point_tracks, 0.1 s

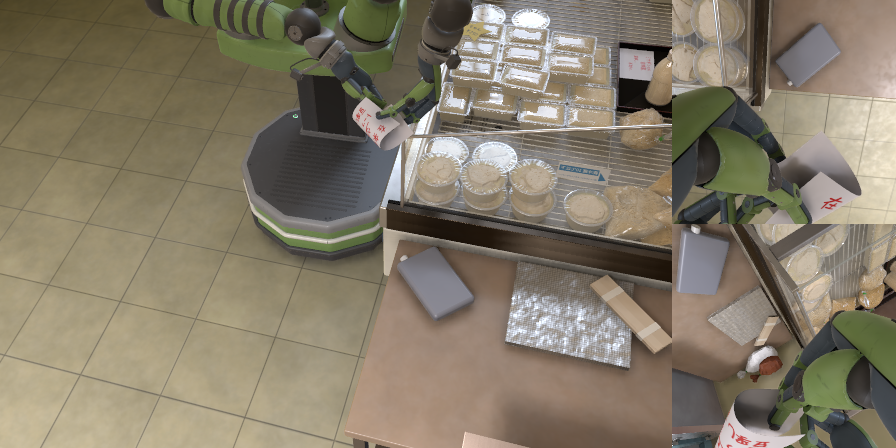R 92 -229 1514, 47 75 -46, 61 10 79, 0, tips 13 37 145, 16 48 145, 6 35 67. L 110 -217 1484, -76 60 27, -55 -35 -76, 18, tips 16 -14 146, 15 -61 144, 6 -34 80. Camera 2183, -6 -62 -79
0: (351.0, 76.8, 1.569)
1: (375.8, 113.1, 1.506)
2: (381.1, 115.2, 1.522)
3: (0.013, 0.037, 0.145)
4: (0.016, 0.048, 0.145)
5: (0.006, 0.035, 0.067)
10: (434.5, 80.1, 1.452)
11: (383.7, 113.5, 1.469)
12: (392.8, 122.1, 1.498)
13: (0.016, -0.014, 0.146)
14: (0.015, -0.061, 0.144)
15: (0.006, -0.034, 0.080)

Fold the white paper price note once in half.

0: (350.2, 76.3, 1.568)
1: (375.2, 112.4, 1.504)
2: (380.8, 114.2, 1.519)
3: (0.016, 0.053, 0.143)
4: (0.018, 0.030, 0.136)
5: (0.007, 0.035, 0.067)
10: (433.5, 79.3, 1.449)
11: (384.9, 114.9, 1.474)
12: (389.7, 119.4, 1.489)
13: (0.015, -0.019, 0.146)
14: (0.015, -0.055, 0.144)
15: (0.006, -0.033, 0.081)
